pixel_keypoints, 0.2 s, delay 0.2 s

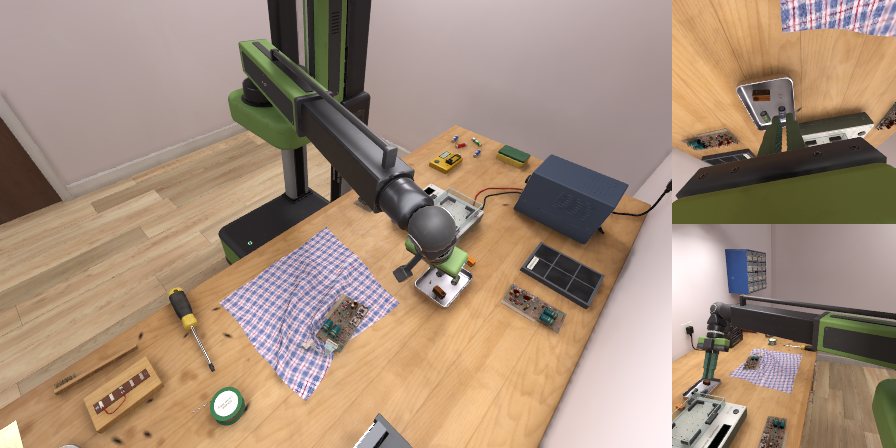R 233 96 740, 32 34 88, -75 -48 46, 10. Camera 646, 3 -71 -70

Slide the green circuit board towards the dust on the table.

R602523466611555469597542474
